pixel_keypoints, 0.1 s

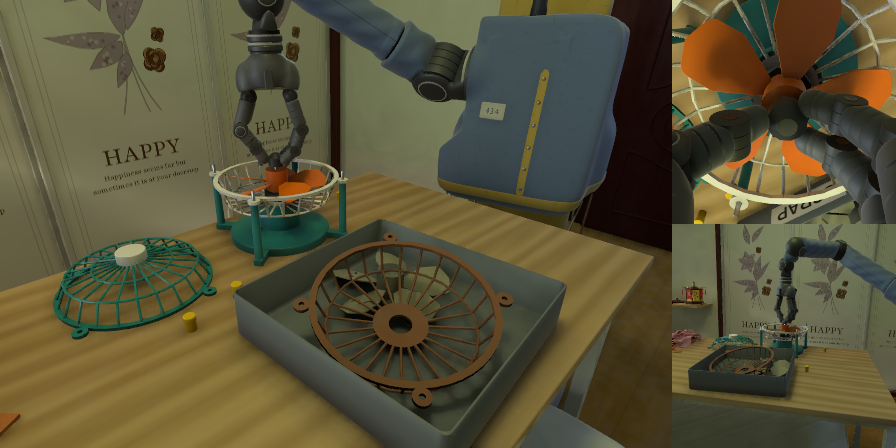R -117 -134 794, 2 91 42, 98 -9 15, 18, tips 0 -21 176, 15 19 178, -15 19 178. Base. Camera 384, -1 -90 -43

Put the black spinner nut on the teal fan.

R433296502433394508444395495t500516494i500488495m500486495 B500500500
